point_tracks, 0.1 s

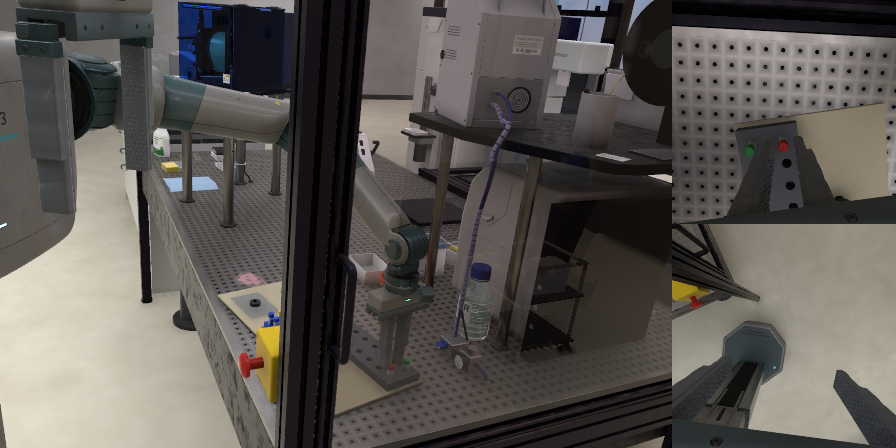R -208 -44 520, -7 94 34, -14 33 -93, 128. L 115 283 1213, -7 94 34, -82 14 -55, 25. Base. Camera 1597, 7 -94 -34
0: (93.3, 33.1, 0.479)
1: (139.7, 155.9, 0.589)
2: (53.5, 198.0, 0.451)
10: (396.7, 308.1, 1.172)
11: (381.8, 362.2, 1.200)
12: (398.5, 356.4, 1.225)
base: (0.000, 0.000, 0.000)

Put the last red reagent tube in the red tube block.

0: (93.8, 33.0, 0.480)
1: (139.9, 155.7, 0.590)
2: (53.9, 197.6, 0.451)
10: (396.4, 311.0, 1.174)
11: (381.8, 365.0, 1.202)
12: (398.6, 359.2, 1.227)
